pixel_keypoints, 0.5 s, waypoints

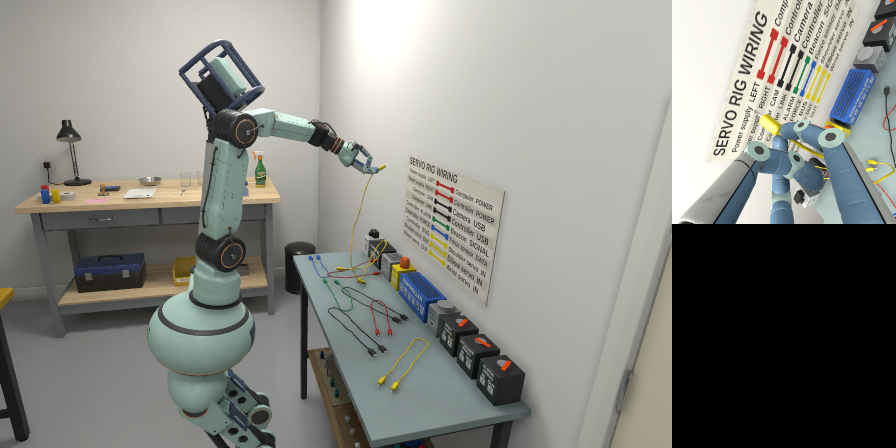R 145 -196 1523, 86 50 14, -52 81 29, 13, tips 0 29 102, 8 0 143, -8 -1 143. Base. Camera 795, 3 -95 -32

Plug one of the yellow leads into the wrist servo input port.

R500456433531481436527489431t500500499i486498492m514499493 B500500500
